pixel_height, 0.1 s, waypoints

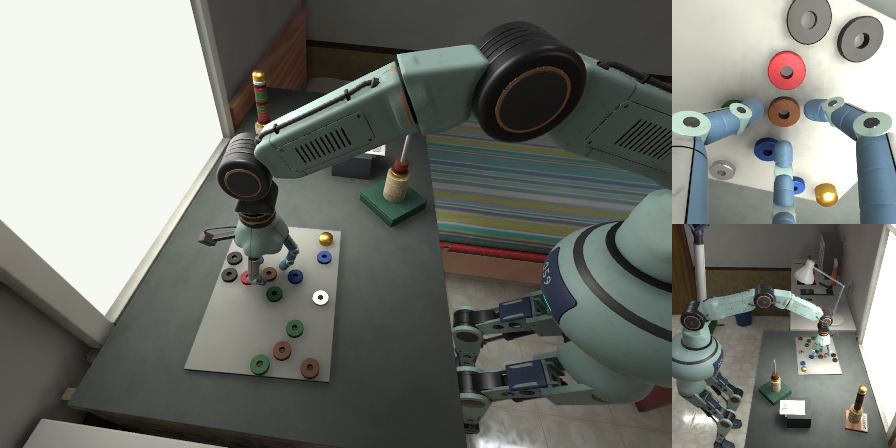R -109 534 362, 0 100 0, 24 0 97, 41, tips 0 -29 147, 24 14 146, -25 14 147. Base. Camera 573, 4 74 67, 100 -5 0

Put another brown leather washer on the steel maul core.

R268271023500500500501t500500500i500500500m501500500 B499499500
